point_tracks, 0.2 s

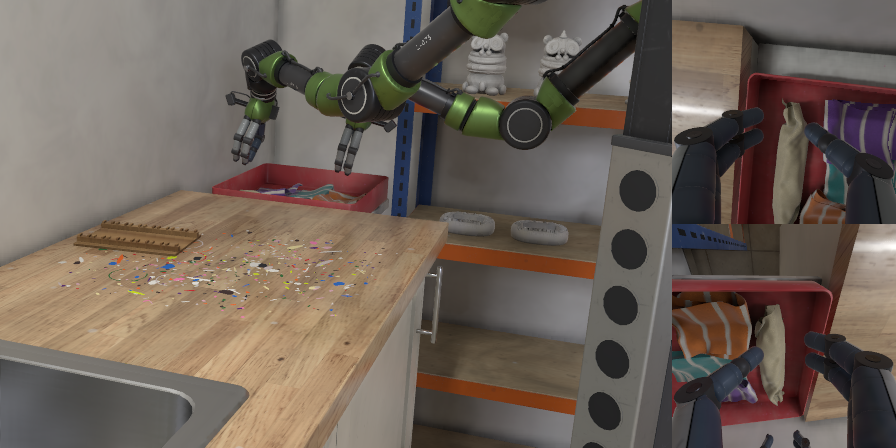R 22 -131 1754, -27 94 20, -17 15 -97, 40, tips 0 -29 145, 12 28 147, -12 28 146. L -209 -159 1813, -31 93 21, 26 -13 96, 40, tips 0 29 145, 12 -28 146, -12 -28 147. Base. Camera 1330, 5 -96 -27
0: (359.5, 113.1, 1.730)
1: (346.9, 163.7, 1.783)
2: (342.7, 165.9, 1.725)
3: (0.000, -0.029, 0.145)
4: (0.012, 0.028, 0.147)
5: (-0.012, 0.028, 0.146)
10: (260.1, 105.3, 1.788)
11: (249.9, 154.1, 1.842)
12: (240.4, 155.4, 1.785)
13: (0.000, 0.029, 0.145)
14: (0.012, -0.028, 0.146)
15: (-0.012, -0.028, 0.147)
base: (0.000, 0.000, 0.000)

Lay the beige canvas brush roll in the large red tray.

0: (359.9, 108.4, 1.719)
1: (348.0, 159.0, 1.786)
2: (341.9, 162.0, 1.701)
3: (0.000, -0.046, 0.145)
4: (0.012, 0.045, 0.147)
5: (-0.012, 0.045, 0.146)
10: (262.7, 101.0, 1.775)
11: (254.4, 150.0, 1.842)
12: (240.8, 151.7, 1.759)
13: (0.000, 0.046, 0.145)
14: (0.012, -0.045, 0.146)
15: (-0.012, -0.045, 0.147)
